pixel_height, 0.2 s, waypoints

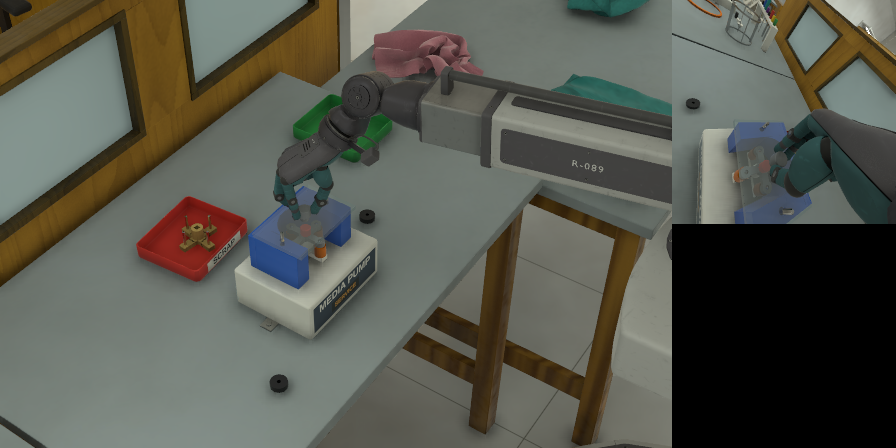R -74 1155 1308, 0 100 0, -98 0 -18, 15, tips 15 31 122, 24 61 123, 6 61 122, -8 28 64, -17 31 57. Base. Camera 1337, -1 67 74, 100 2 0

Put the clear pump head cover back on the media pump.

R303208181500500500502t500499500i500501500m500501500r500500499l501500500
